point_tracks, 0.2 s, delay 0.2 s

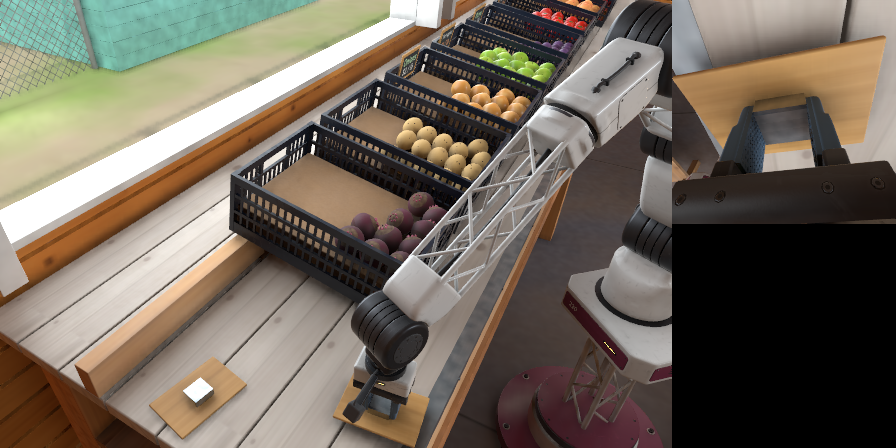R 82 317 901, 0 81 58, -92 -23 32, 39. Camera 824, 0 -81 -58
0: (385.5, 356.7, 0.831)
1: (397.2, 406.7, 0.892)
2: (365.7, 395.2, 0.911)

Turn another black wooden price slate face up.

0: (414.7, 349.4, 0.843)
1: (421.5, 390.6, 0.919)
2: (395.9, 396.6, 0.909)
